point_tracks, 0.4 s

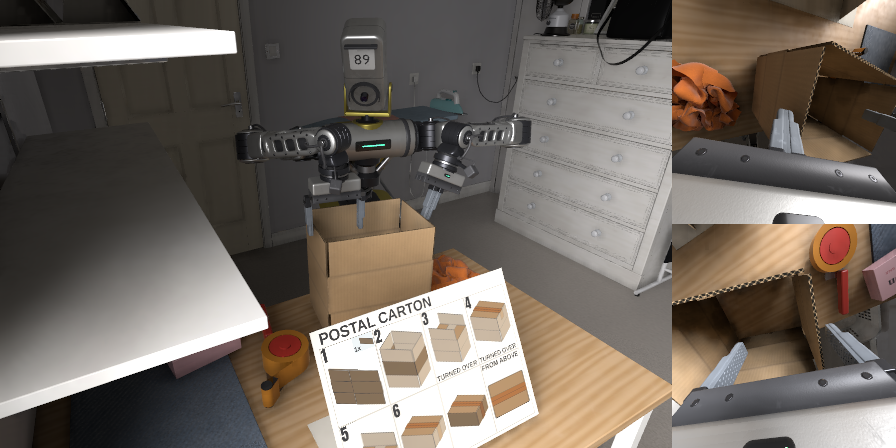R -1 5 1017, 2 89 45, -96 14 -23, 110. L 229 -26 1096, -34 93 14, -88 -26 -40, 0. Base. Camera 1495, -2 -90 -44
0: (333.3, 177.2, 0.964)
1: (360.5, 221.5, 1.032)
2: (307.5, 229.1, 1.002)
10: (442.8, 168.1, 1.079)
11: (421.9, 211.9, 1.092)
12: (428.2, 214.0, 1.100)
base: (0.000, 0.000, 0.000)

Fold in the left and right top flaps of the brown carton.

0: (345.0, 178.0, 0.972)
1: (371.2, 221.8, 1.041)
2: (319.0, 229.5, 1.010)
10: (434.6, 173.4, 1.080)
11: (410.2, 215.2, 1.087)
12: (416.2, 218.0, 1.096)
